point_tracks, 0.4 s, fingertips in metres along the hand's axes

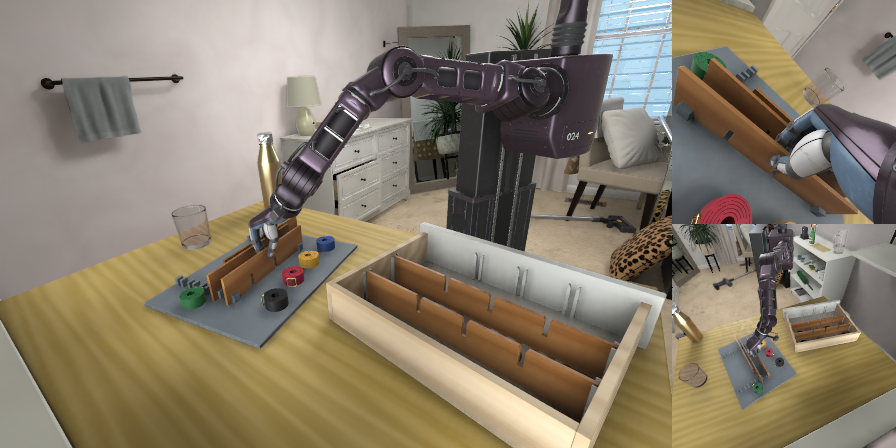R -151 62 735, 2 91 41, -89 -17 43, 2, tips 13 32 104, 20 46 105, 5 46 105, -8 35 49, -18 34 44. Base. Camera 391, -7 -92 -39
0: (259.7, 199.5, 0.686)
1: (269.9, 252.3, 0.730)
2: (261.9, 250.2, 0.740)
3 thumb: (0.013, 0.032, 0.104)
4 index: (0.020, 0.046, 0.105)
5 middle: (0.005, 0.046, 0.105)
6 ring: (-0.008, 0.035, 0.049)
7 little: (-0.018, 0.034, 0.044)
base: (0.000, 0.000, 0.000)

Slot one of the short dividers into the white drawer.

0: (255.6, 173.9, 0.665)
1: (266.1, 229.8, 0.710)
2: (258.6, 228.1, 0.719)
3 thumb: (0.014, 0.043, 0.100)
4 index: (0.018, 0.040, 0.103)
5 middle: (0.005, 0.043, 0.103)
6 ring: (-0.008, 0.036, 0.047)
